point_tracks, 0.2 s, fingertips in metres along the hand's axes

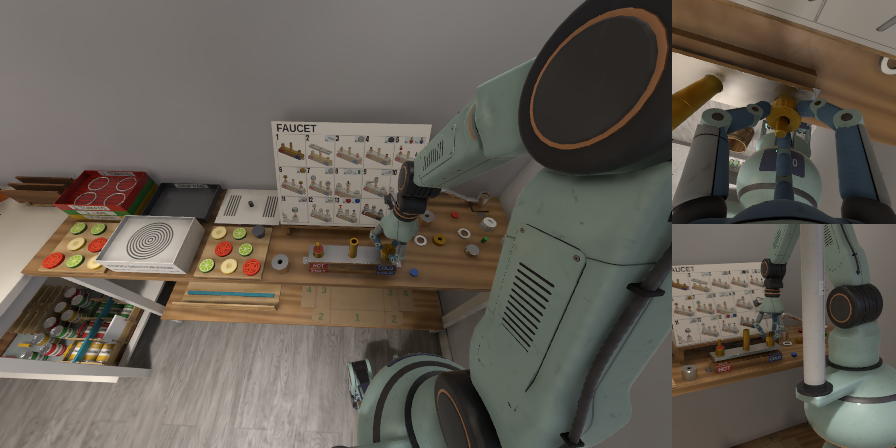R 152 72 674, -9 65 75, 95 28 -13, 33, tips 0 -24 145, 21 12 145, -21 12 145. Base. Camera 689, 0 -57 -82
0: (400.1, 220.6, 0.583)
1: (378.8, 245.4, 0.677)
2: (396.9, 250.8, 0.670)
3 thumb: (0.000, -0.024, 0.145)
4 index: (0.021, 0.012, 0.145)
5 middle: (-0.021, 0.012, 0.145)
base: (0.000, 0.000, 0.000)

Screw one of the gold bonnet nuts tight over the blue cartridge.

0: (402.3, 223.6, 0.581)
1: (382.4, 244.5, 0.681)
2: (392.7, 253.2, 0.667)
3 thumb: (0.000, -0.004, 0.136)
4 index: (-0.001, -0.002, 0.132)
5 middle: (0.001, -0.002, 0.132)
